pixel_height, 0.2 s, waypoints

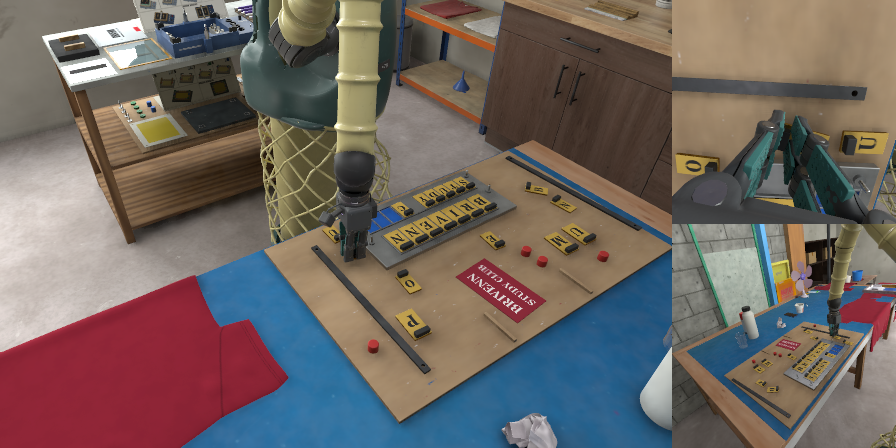R 36 794 869, 0 100 0, -33 0 95, 11. Base. Camera 845, 0 64 77, 100 0 0

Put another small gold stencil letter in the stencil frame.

R359237068500501500489
